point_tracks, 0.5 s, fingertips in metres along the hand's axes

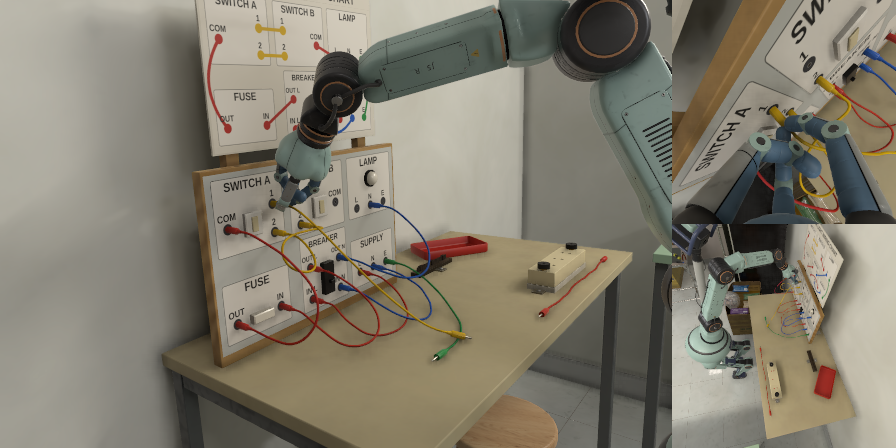R -94 -40 933, -39 65 65, 71 66 -24, 14, tips 0 29 102, 8 5 143, -7 3 143. Base. Camera 425, -6 -98 -21
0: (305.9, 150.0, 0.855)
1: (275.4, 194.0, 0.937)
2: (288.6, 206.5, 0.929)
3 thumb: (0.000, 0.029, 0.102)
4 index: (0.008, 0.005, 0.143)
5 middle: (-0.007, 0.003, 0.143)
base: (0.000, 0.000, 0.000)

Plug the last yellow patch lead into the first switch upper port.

0: (305.8, 150.5, 0.856)
1: (272.3, 191.3, 0.940)
2: (291.8, 210.0, 0.928)
3 thumb: (0.000, 0.028, 0.101)
4 index: (0.018, 0.011, 0.144)
5 middle: (-0.018, 0.010, 0.145)
